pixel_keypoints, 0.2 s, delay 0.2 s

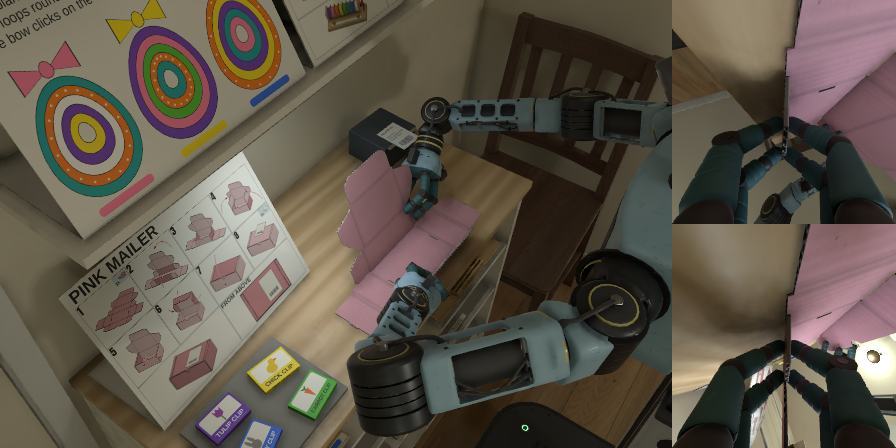R 156 -30 1431, -31 94 -15, 74 14 -65, 0, tips 19 -5 130, 19 10 131, -19 9 131, -19 -7 131. L 172 118 1291, 28 -13 95, -75 -64 14, 0, tips 18 8 130, 19 -7 129, -19 -8 129, -19 7 128. Base. Camera 1066, -1 -68 -73

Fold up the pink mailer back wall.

R585398509565474510577474502t500489500i500509500m500509500r500490500 L581623494582587495593602496t500509500i500492500m500491500r500509501 B500500500
